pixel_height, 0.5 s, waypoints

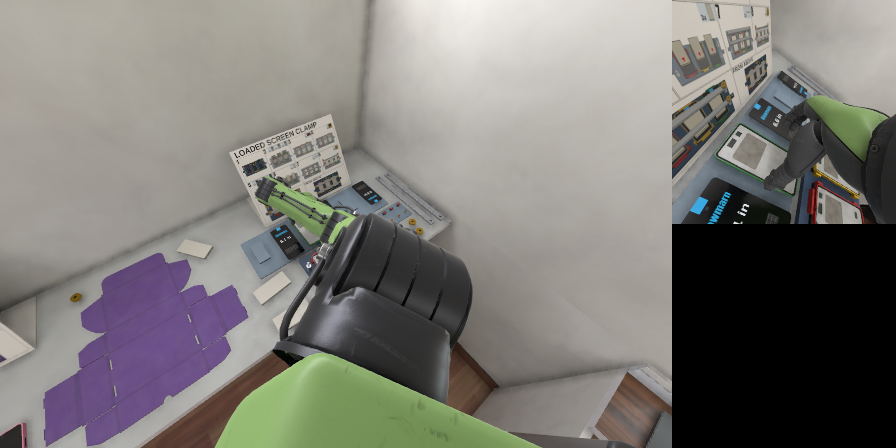R -111 707 580, 0 100 0, 81 0 58, 86, tips 15 -4 125, 24 98 125, 6 97 126, -10 40 66. Base. Head -68 53. Camera 794, 0 79 61, 100 0 0

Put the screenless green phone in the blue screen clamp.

R306225024500500500499t500500500i500499500m500500500r500500500 B500500500 E501500
